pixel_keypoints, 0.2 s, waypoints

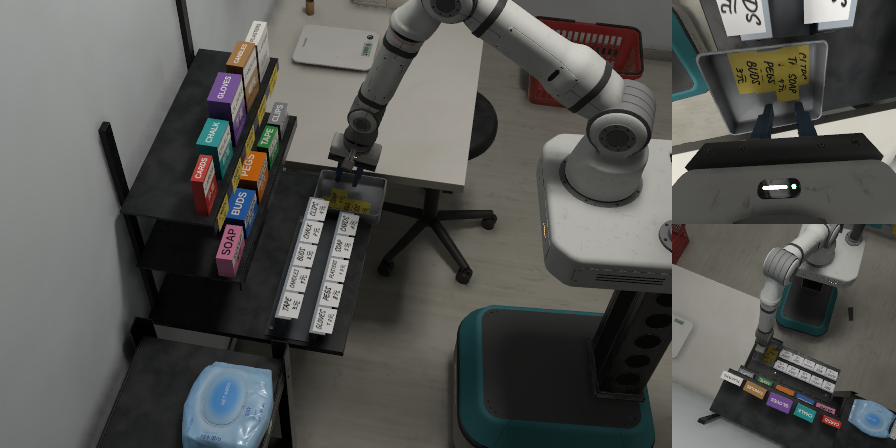R 26 -106 1941, -18 58 79, -96 -28 -1, 30. Camera 1446, 0 -65 -76

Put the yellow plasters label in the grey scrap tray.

R529372487522424489500411486
